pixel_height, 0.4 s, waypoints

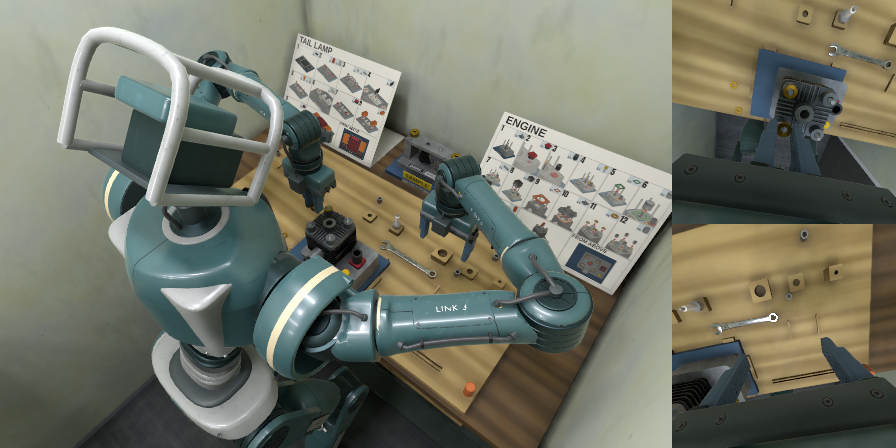R 185 759 565, 0 100 0, 76 0 -65, 92. L -98 710 653, 1 100 1, 75 0 -66, 18. Base. Camera 947, -5 77 64, 100 7 0

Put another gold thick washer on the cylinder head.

R444242187 L308215216499500501497 B500500500
